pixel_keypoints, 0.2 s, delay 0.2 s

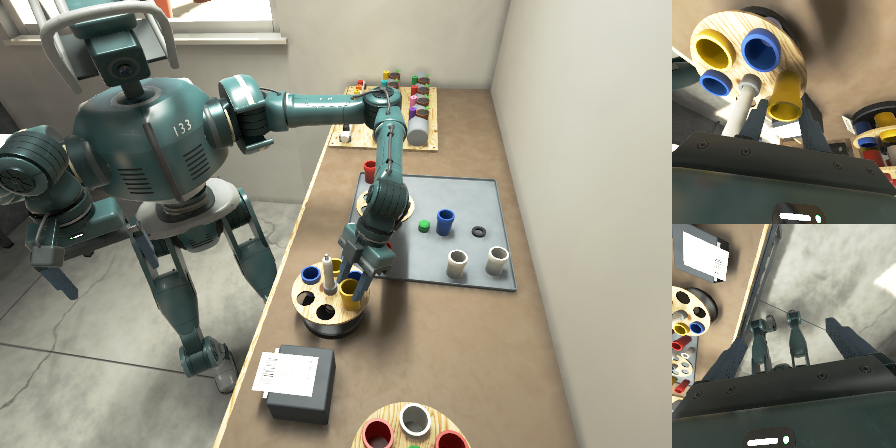R -349 79 593, 6 72 69, -88 36 -30, 110. L 29 128 780, -30 83 47, 56 55 -62, 44. Base. Camera 777, -6 -72 -69

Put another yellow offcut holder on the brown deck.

R236490500 L533541536521620539507595528 B500500500
